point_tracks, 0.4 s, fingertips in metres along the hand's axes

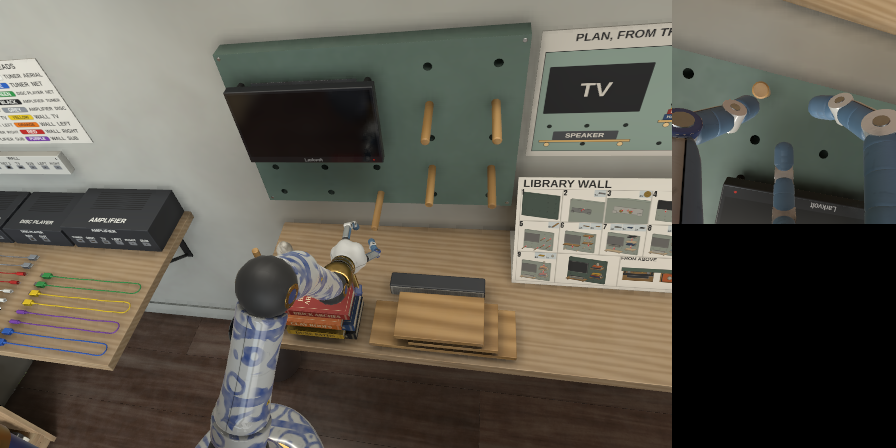R 61 39 1274, 29 -40 87, -94 -29 18, 46, tips 0 -31 146, 27 16 146, -27 16 146. Base. Camera 1186, -18 -66 -73
0: (345.8, 259.0, 1.170)
1: (370.1, 241.7, 1.268)
2: (346.2, 234.1, 1.280)
3 thumb: (0.000, -0.031, 0.146)
4 index: (0.027, 0.016, 0.146)
5 middle: (-0.027, 0.016, 0.146)
base: (0.000, 0.000, 0.000)

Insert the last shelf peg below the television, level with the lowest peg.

0: (310.6, 232.1, 1.147)
1: (336.9, 243.6, 1.250)
2: (315.2, 232.8, 1.272)
3 thumb: (0.000, -0.032, 0.146)
4 index: (0.027, 0.015, 0.146)
